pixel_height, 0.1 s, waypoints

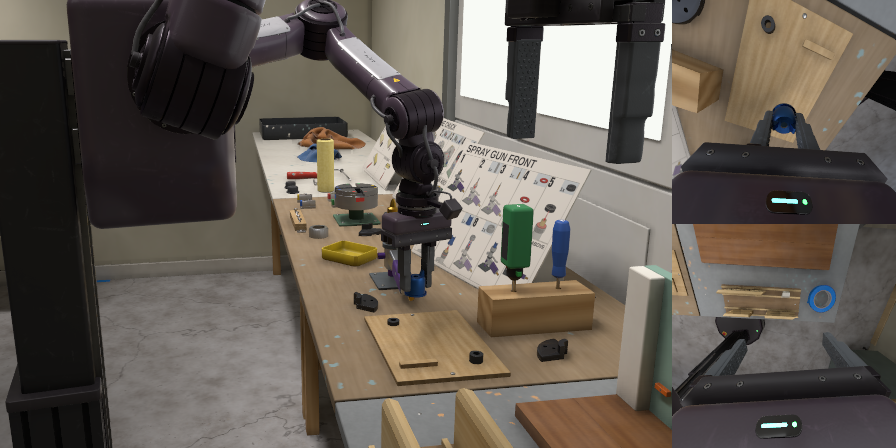R 163 64 489, 0 100 0, 29 0 -96, 110. L 132 396 1110, 1 100 0, -90 0 -43, 31. Base. Camera 505, 0 26 97, 100 1 0

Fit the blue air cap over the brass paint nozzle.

R567131442500500500500 L406242154500457501493 B500500500
